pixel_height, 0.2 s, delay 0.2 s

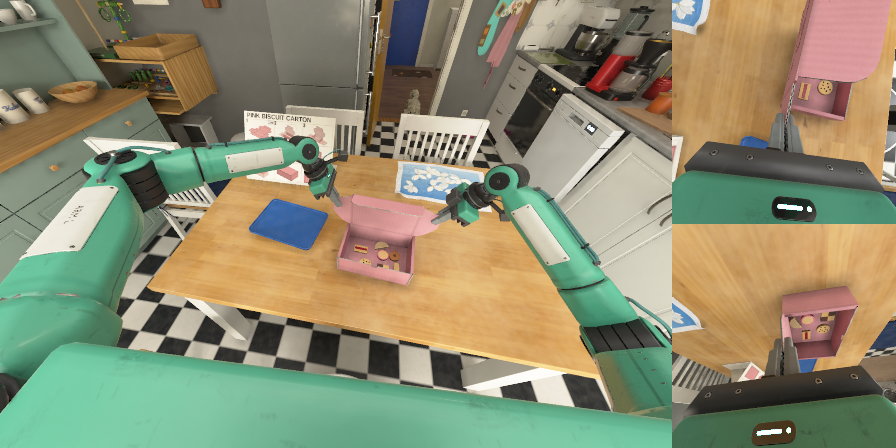R 306 508 461, -43 88 20, -27 8 -96, 2. L 7 508 540, 47 88 -5, -19 5 -98, 2. Base. Head 6 49. Camera 688, 0 75 66, 100 0 0

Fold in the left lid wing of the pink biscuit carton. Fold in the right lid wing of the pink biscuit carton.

R434222178503530502498 L337204180498469500498 E499500
